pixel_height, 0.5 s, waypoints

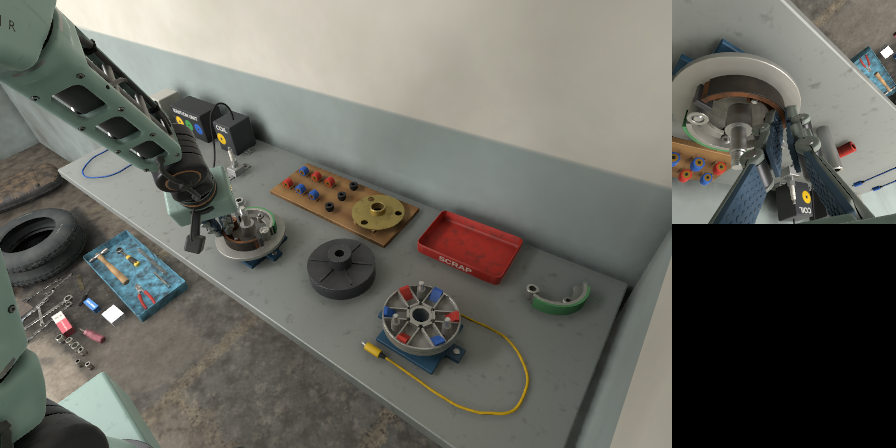R -274 519 579, -14 87 48, -96 0 -28, 6. Camera 588, -7 68 73, 99 10 0

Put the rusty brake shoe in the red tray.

R217216093500500500494
